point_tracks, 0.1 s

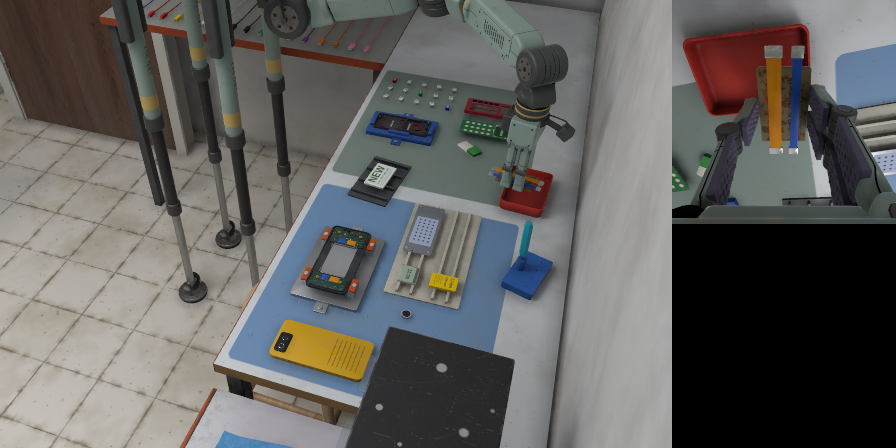R 371 -104 1339, 1 73 69, -50 60 -63, 45. Base. Camera 926, -1 -73 -69
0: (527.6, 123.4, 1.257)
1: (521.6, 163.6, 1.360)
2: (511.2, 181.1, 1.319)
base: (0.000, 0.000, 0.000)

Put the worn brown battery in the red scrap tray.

0: (537.2, 122.9, 1.272)
1: (528.8, 163.7, 1.372)
2: (522.5, 179.0, 1.336)
